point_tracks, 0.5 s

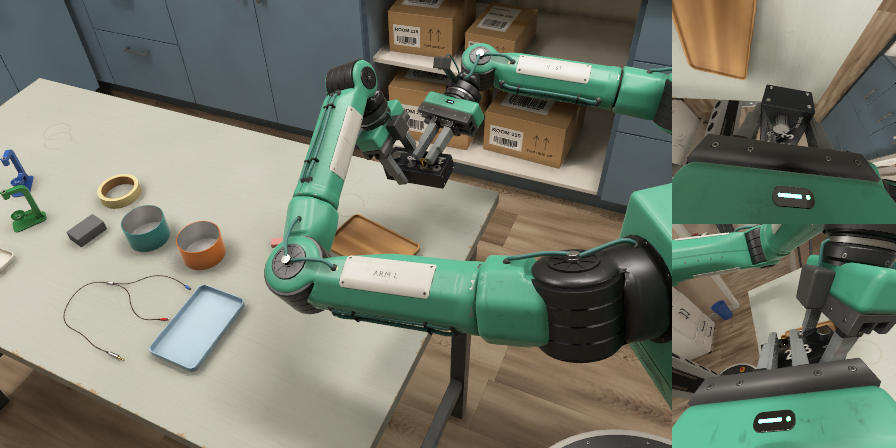R 166 -129 1228, -53 82 -20, -73 -33 60, 18. L 140 -112 1279, 54 66 52, 45 -75 48, 58. Camera 968, -10 -71 -70
0: (456.2, 102.8, 1.251)
1: (432.6, 156.4, 1.216)
2: (416.2, 151.0, 1.239)
10: (375.4, 119.0, 1.216)
11: (414.9, 151.1, 1.297)
12: (398.9, 179.5, 1.260)

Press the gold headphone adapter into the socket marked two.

0: (455.5, 104.3, 1.251)
1: (428.0, 156.6, 1.221)
2: (419.3, 153.7, 1.233)
10: (375.2, 118.6, 1.216)
11: (413.8, 152.4, 1.294)
12: (399.8, 177.2, 1.261)
